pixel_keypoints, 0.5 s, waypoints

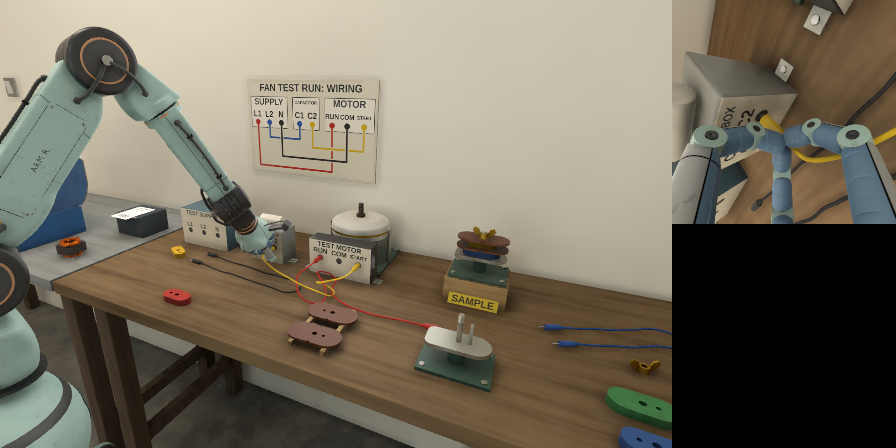R -190 78 1078, 18 50 84, -40 82 -40, 1, tips 0 -8 130, 9 3 134, -8 3 134. Base. Camera 489, 1 -94 -34

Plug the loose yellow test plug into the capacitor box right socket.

R418507510435535508432541511t500505497i482492486m519491485 B500500500
